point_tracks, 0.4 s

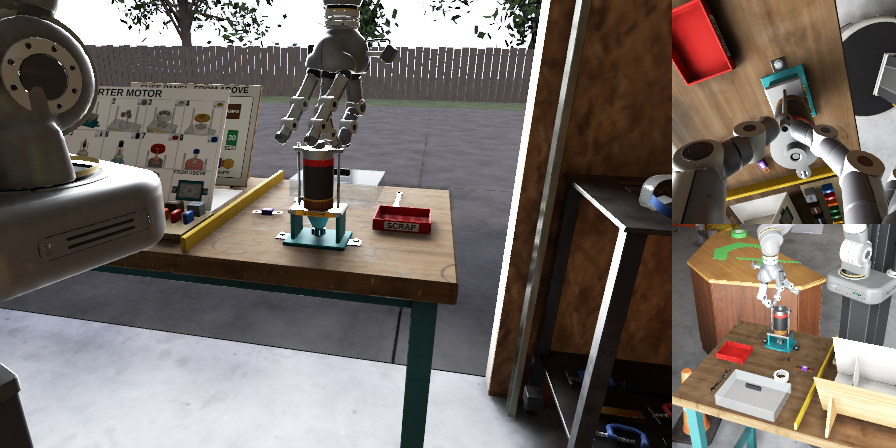R 6 -160 808, -1 94 34, -56 28 -78, 9, tips 0 -17 176, 30 125 157, 0 16 178, -30 122 159. Base. Camera 329, 1 -94 -34
0: (339.8, 63.2, 0.767)
1: (343.0, 133.1, 0.819)
2: (334.0, 135.1, 0.796)
3: (0.000, -0.017, 0.176)
4: (0.030, 0.125, 0.157)
5: (0.000, 0.016, 0.178)
6: (-0.030, 0.122, 0.159)
base: (0.000, 0.000, 0.000)

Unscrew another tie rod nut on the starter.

0: (339.6, 63.3, 0.767)
1: (341.5, 133.5, 0.816)
2: (335.5, 134.8, 0.800)
3: (0.000, -0.009, 0.172)
4: (0.030, 0.116, 0.164)
5: (0.000, 0.001, 0.172)
6: (-0.030, 0.114, 0.166)
